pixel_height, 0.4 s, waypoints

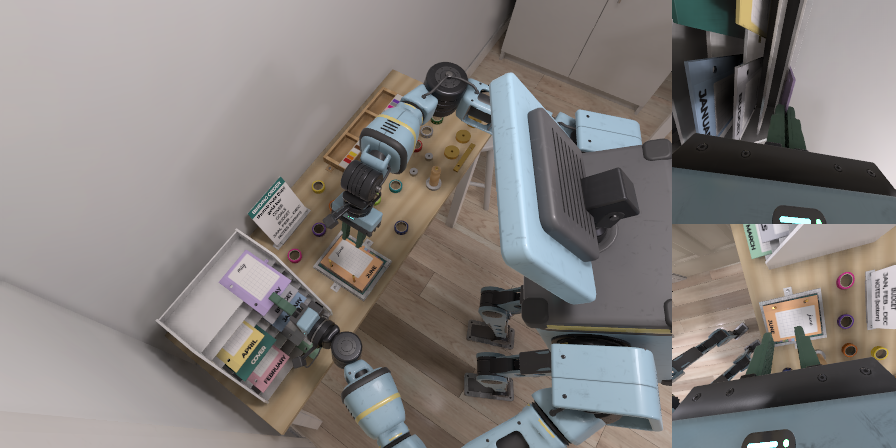R -45 1011 462, -15 97 -21, -81 0 58, 30. L -231 1008 311, -81 0 59, -1 -100 -2, 2. Base. Camera 1224, -8 89 45, 100 9 0

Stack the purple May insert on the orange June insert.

R352238214 L305319220500500500501 B500500500
